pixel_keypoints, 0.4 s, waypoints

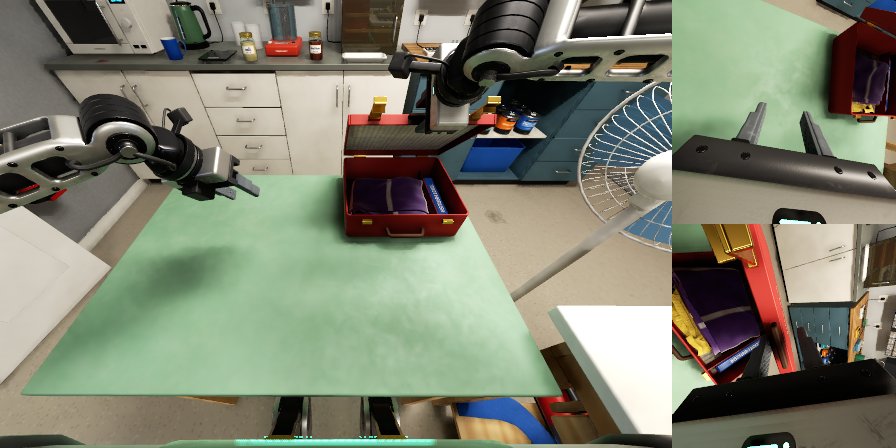R 169 -212 438, 0 -11 99, 0 -99 -11, 37. L -193 -66 460, 31 22 93, 95 -7 -30, 48. Base. Head 0 49. Camera 462, 0 -66 -75

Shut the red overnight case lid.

R615342519582396515584347511 L353410502 B500500500
